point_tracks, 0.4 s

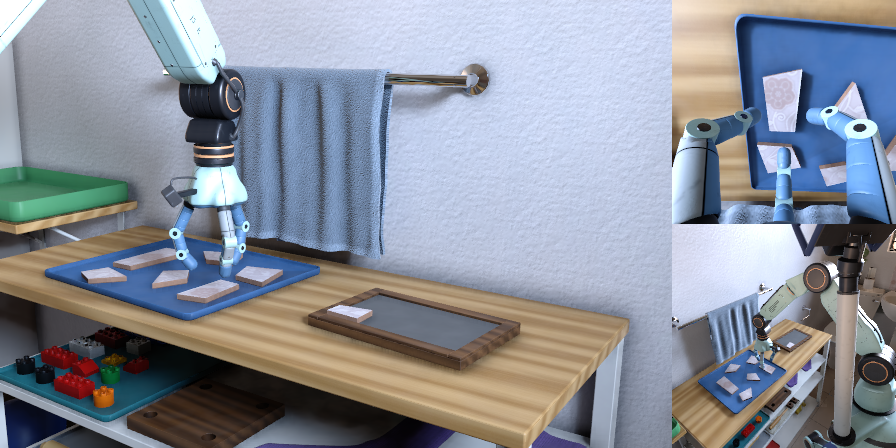R -181 57 1160, -1 97 23, -45 -21 87, 59, tips 0 -38 146, 32 19 146, -32 19 146. Base. Camera 369, 1 -97 -22
0: (213.7, 182.4, 1.133)
1: (224.0, 267.2, 1.126)
2: (207.6, 254.2, 1.194)
3: (0.000, -0.038, 0.146)
4: (0.032, 0.019, 0.146)
5: (-0.032, 0.019, 0.146)
base: (0.000, 0.000, 0.000)

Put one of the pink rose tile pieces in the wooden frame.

0: (214.1, 201.9, 1.138)
1: (225.1, 286.3, 1.131)
2: (209.2, 272.5, 1.200)
